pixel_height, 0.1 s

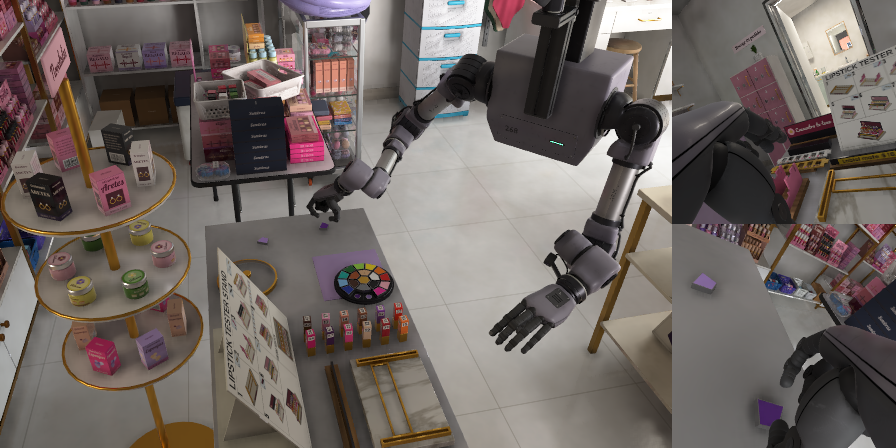R -33 1063 1515, 0 100 0, -83 0 55, 18, tips 15 23 108, 23 69 110, 5 43 74, -11 40 66, -27 38 59. L 361 880 847, -53 84 -13, 63 49 60, 96, tips 15 12 123, 26 -105 124, 5 -106 125, -16 -106 122, -40 -102 103. Base. Camera 1102, 0 58 81, 100 0 0

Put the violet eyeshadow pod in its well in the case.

R327219026500489500500t500501500i500500500m500500500r500500500l500500500 L509332222500500500500 B500500500
